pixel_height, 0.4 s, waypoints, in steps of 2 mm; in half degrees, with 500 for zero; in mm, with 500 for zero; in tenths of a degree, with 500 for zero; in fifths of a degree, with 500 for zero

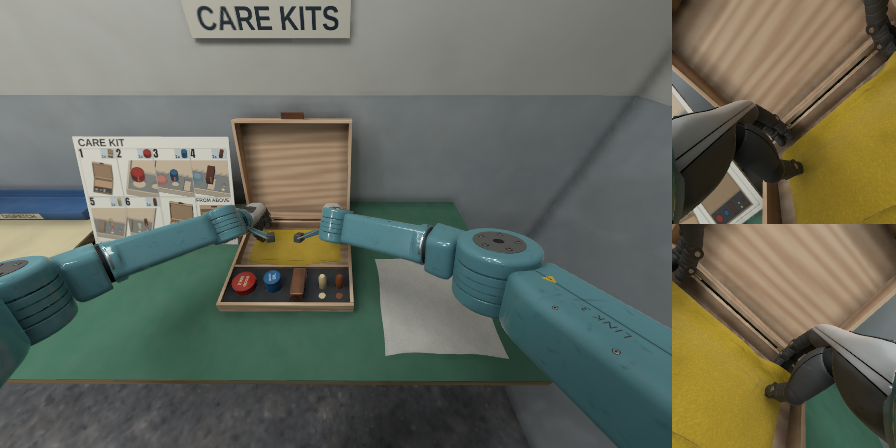R -13 503 518, 1 97 26, 0 -26 97, 34, tips 15 20 125, 23 66 127, 7 72 127. L -214 503 519, 0 97 26, 0 26 -97, 36, tips 15 -19 124, 26 -69 128, 7 -70 126. Base. Head 0 43. Camera 1335, 0 68 74, 100 0 0

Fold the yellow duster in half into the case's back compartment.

R330226427500500500531t500486499i501520498m499515497 L261225427500500500528t500511500i497482497m499485499 B500500500 E500500
